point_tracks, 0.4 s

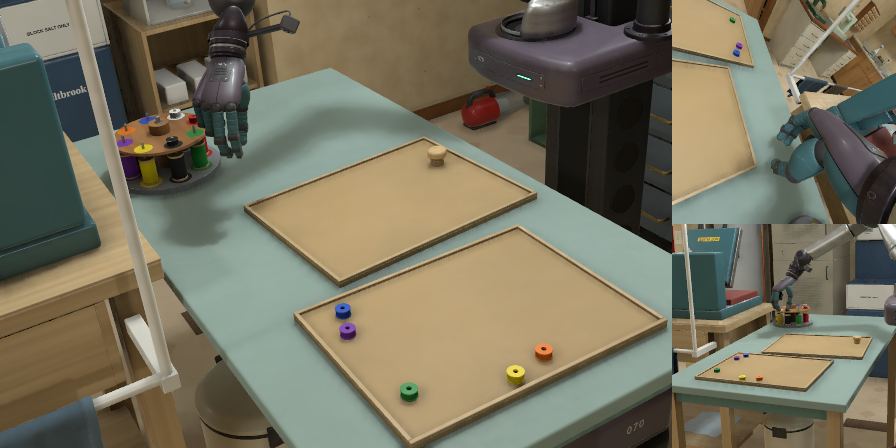R -159 -129 1408, 10 85 51, -23 52 -82, 29, tips 15 25 124, 24 69 125, 7 68 125, -10 40 66, -21 39 60. Base. Camera 1501, -10 -86 -51
0: (224.8, 73.2, 1.347)
1: (241.6, 136.4, 1.428)
2: (231.9, 149.8, 1.388)
3: (0.015, 0.025, 0.124)
4: (0.024, 0.069, 0.125)
5: (0.007, 0.068, 0.125)
6: (-0.010, 0.040, 0.066)
7: (-0.021, 0.039, 0.060)
base: (0.000, 0.000, 0.000)

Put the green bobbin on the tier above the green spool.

0: (253.3, 96.4, 1.251)
1: (268.1, 163.0, 1.333)
2: (261.1, 178.2, 1.291)
3: (0.015, 0.024, 0.124)
5: (0.007, 0.068, 0.126)
